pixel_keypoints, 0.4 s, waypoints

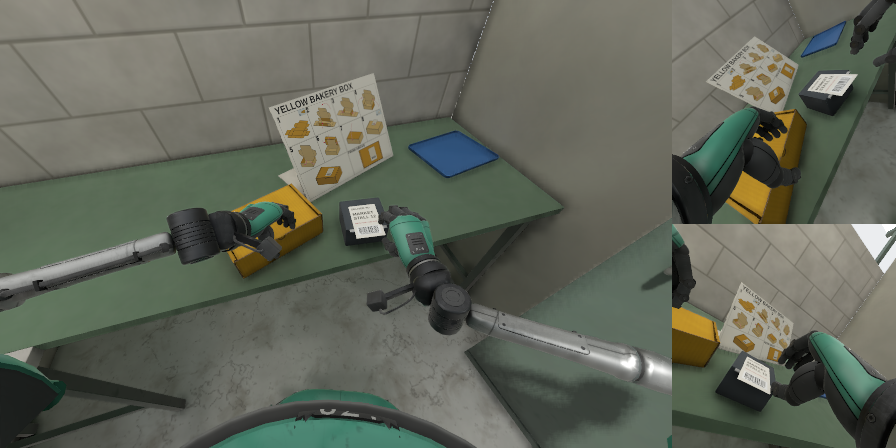R 110 16 545, -16 -4 99, -9 -99 -6, 30, tips 15 25 124, 21 69 125, 4 69 125, -12 70 122, -28 72 109. L -119 32 544, 15 51 85, -32 84 -45, 60, tips 15 -9 124, 21 -84 125, 4 -85 125, -12 -85 122, -27 -84 111. Base. Head 4 46. Camera 568, 0 -65 -76

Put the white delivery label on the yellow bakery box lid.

R572522519553532514550504520t500500500i501500499m500500501l500500500 L424473500438544496453495502t500500500i500500500m500500500r500500500l499497498 B500500500 E499500
